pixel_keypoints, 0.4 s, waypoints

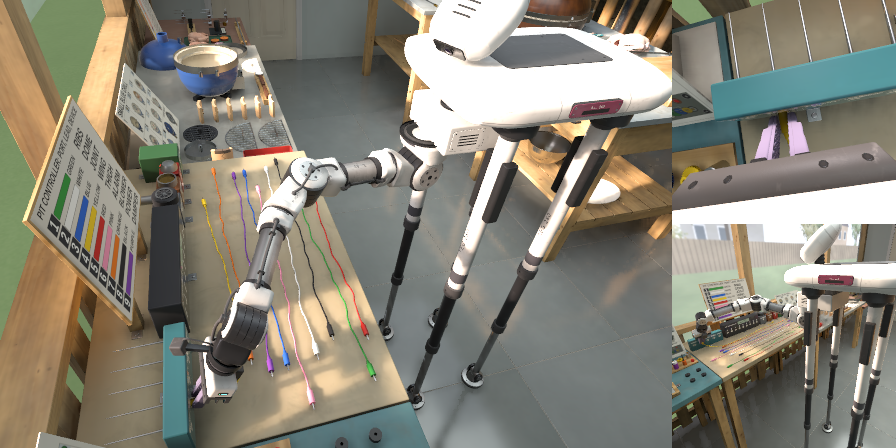R -269 339 836, -51 73 46, -31 -65 70, 13. Base. Camera 882, 5 -74 -67

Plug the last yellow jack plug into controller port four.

R390697493368766490365736498
